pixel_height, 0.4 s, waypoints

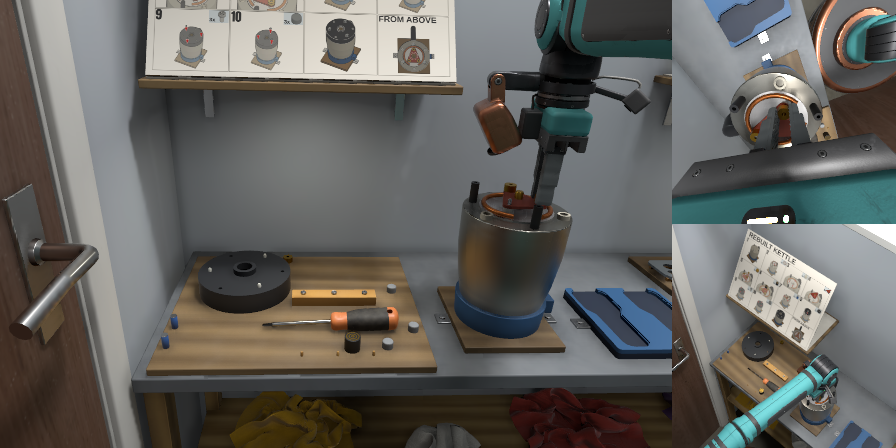R 293 224 630, 0 100 0, -14 0 -99, 16. Base. Camera 451, 1 41 91, 100 -3 0

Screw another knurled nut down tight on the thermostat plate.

R541193226501612500492 B500500500
